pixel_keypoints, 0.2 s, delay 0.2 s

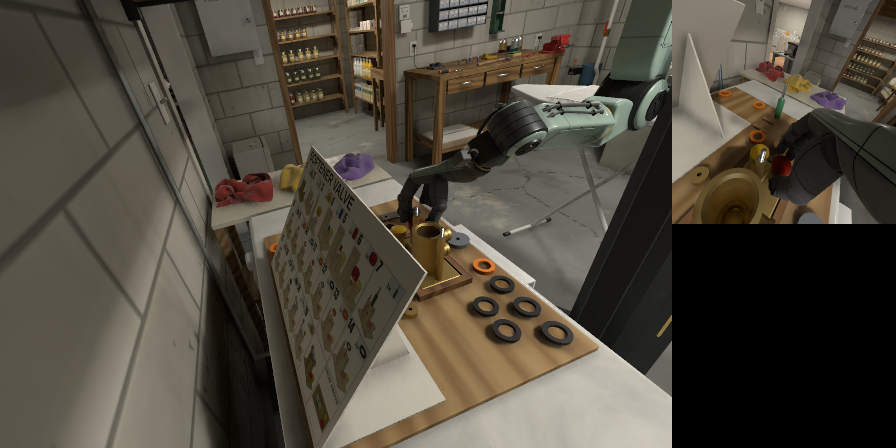R 182 -7 679, -18 89 42, -48 -45 75, 37, tips 19 28 148, 31 84 150, 8 85 149, -13 49 79. Base. Camera 476, -13 -83 -55

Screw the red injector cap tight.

R592416512588501508570489492t500504500i500496500m500496500r500500500 B500500500
